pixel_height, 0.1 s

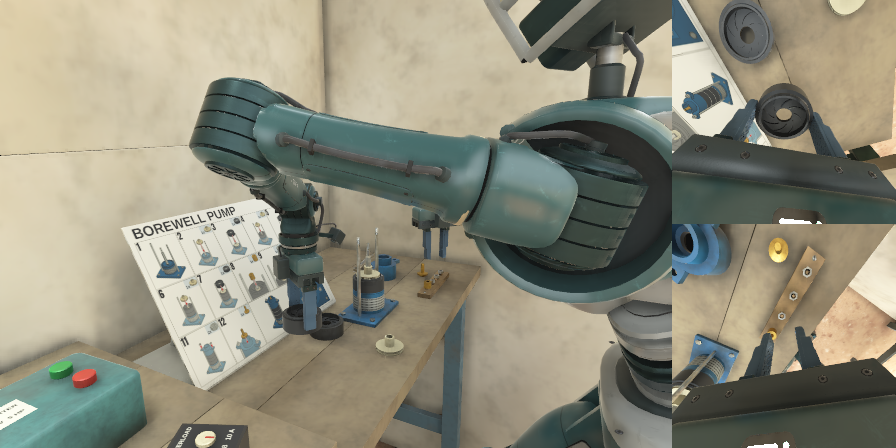R 244 311 1007, 0 100 2, 97 -1 23, 31. L -72 322 694, -1 100 1, 42 1 -91, 70. Base. Camera 410, -1 22 98, 100 3 0

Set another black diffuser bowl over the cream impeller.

R434252100500500500500 L308283137500501500490 B500500500
